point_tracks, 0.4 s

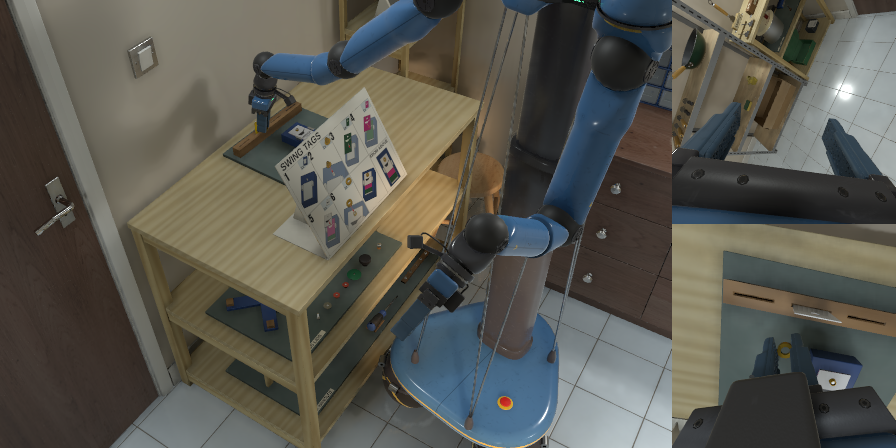R -227 -307 2190, -11 69 71, 26 -67 69, 18. L 121 187 1252, -65 76 7, 19 7 98, 94. Base. Camera 1380, -4 -72 -69
0: (263.6, 93.1, 2.105)
1: (260.3, 128.3, 2.177)
2: (264.3, 121.2, 2.204)
10: (447.1, 277.0, 1.243)
11: (405.8, 325.4, 1.308)
12: (399.6, 330.2, 1.196)
base: (0.000, 0.000, 0.000)

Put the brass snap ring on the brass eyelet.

0: (283.0, 87.5, 2.133)
1: (281.5, 123.4, 2.202)
2: (280.0, 117.7, 2.224)
10: (447.1, 277.1, 1.243)
11: (405.8, 325.4, 1.307)
12: (399.6, 330.2, 1.196)
